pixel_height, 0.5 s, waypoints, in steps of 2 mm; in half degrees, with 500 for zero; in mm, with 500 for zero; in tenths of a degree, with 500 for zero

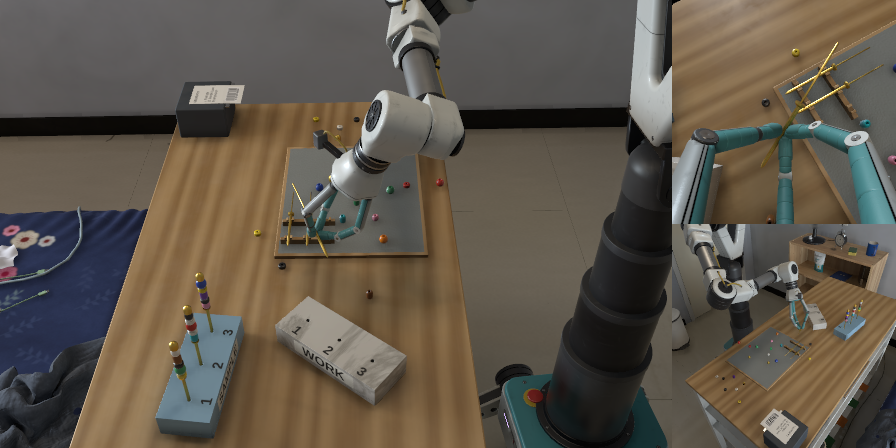R -61 842 936, -43 88 20, 81 29 51, 2, tips 0 -8 200, 5 5 199, -5 5 199. Base. Camera 1729, -2 66 75, 100 4 0

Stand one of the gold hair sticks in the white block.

R309254450532449540498t500508497i494493497m507494497
